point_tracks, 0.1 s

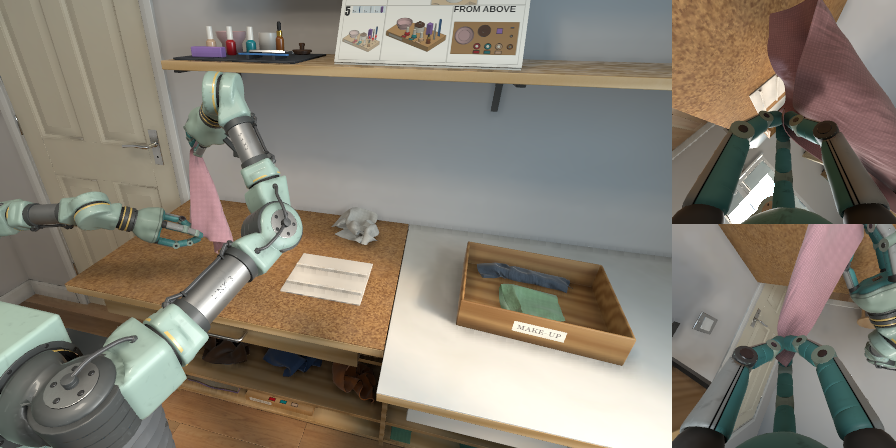R -336 -190 908, -51 25 82, -79 25 -57, 0, tips 0 -6 149, 6 3 148, -9 7 149. L -374 28 989, 80 24 55, -20 -76 62, 1, tips 0 7 148, 8 -5 148, -7 -5 149. Base. Camera 666, 1 -88 -47
0: (209.1, 122.1, 0.809)
1: (201.8, 144.9, 0.914)
2: (193.7, 145.9, 0.902)
3: (0.000, -0.006, 0.149)
4: (0.006, 0.003, 0.148)
5: (-0.009, 0.007, 0.149)
10: (146.2, 222.6, 0.922)
11: (194.9, 230.6, 0.995)
12: (194.6, 236.6, 0.982)
13: (0.000, 0.007, 0.148)
14: (0.008, -0.005, 0.148)
15: (-0.007, -0.005, 0.149)
base: (0.000, 0.000, 0.000)

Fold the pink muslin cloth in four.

0: (208.6, 120.2, 0.817)
1: (204.3, 144.3, 0.924)
2: (193.2, 146.0, 0.908)
3: (0.000, 0.010, 0.140)
4: (-0.011, -0.007, 0.137)
5: (0.011, -0.006, 0.137)
10: (142.8, 219.6, 0.904)
11: (191.1, 229.5, 0.984)
12: (191.2, 236.7, 0.966)
13: (0.000, -0.008, 0.140)
14: (-0.010, 0.006, 0.137)
15: (0.012, 0.007, 0.136)
